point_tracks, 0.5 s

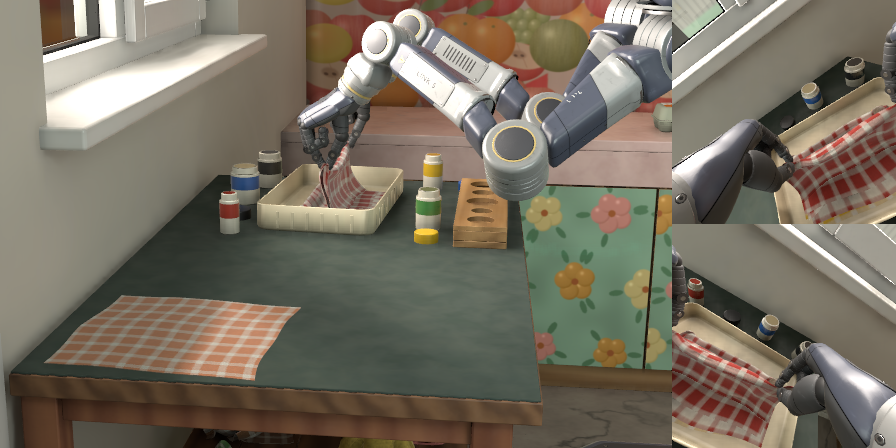R 21 -152 2059, -3 99 14, -98 -6 20, 0, tips 12 42 123, 19 52 124, 6 45 63, -10 43 56, -22 41 51. L -19 -103 1875, 2 93 38, 98 6 -19, 0, tips 17 -40 123, 20 -52 124, 6 -45 63, -10 -43 56, -22 -42 51. Base. Camera 1278, 0 -97 -26
0: (348.5, 74.6, 2.043)
1: (351.7, 140.6, 2.057)
2: (341.1, 140.1, 2.061)
3: (0.012, 0.042, 0.123)
4: (0.019, 0.052, 0.124)
5: (0.006, 0.045, 0.063)
6: (-0.010, 0.043, 0.056)
7: (-0.022, 0.041, 0.051)
10: (321.5, 92.1, 1.830)
11: (329.2, 161.9, 1.873)
12: (317.5, 161.4, 1.877)
13: (0.017, -0.040, 0.123)
14: (0.020, -0.052, 0.124)
15: (0.006, -0.045, 0.063)
16: (-0.010, -0.043, 0.056)
17: (-0.022, -0.042, 0.051)
base: (0.000, 0.000, 0.000)

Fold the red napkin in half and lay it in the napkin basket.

0: (365.6, 61.5, 2.030)
1: (368.6, 128.0, 2.045)
2: (357.8, 127.6, 2.049)
3: (0.017, 0.057, 0.116)
4: (0.020, 0.035, 0.117)
6: (-0.011, 0.043, 0.056)
7: (-0.021, 0.041, 0.052)
10: (339.7, 77.7, 1.817)
11: (347.2, 148.3, 1.860)
12: (335.4, 147.8, 1.864)
13: (0.017, -0.056, 0.116)
14: (0.020, -0.036, 0.117)
17: (-0.021, -0.041, 0.051)
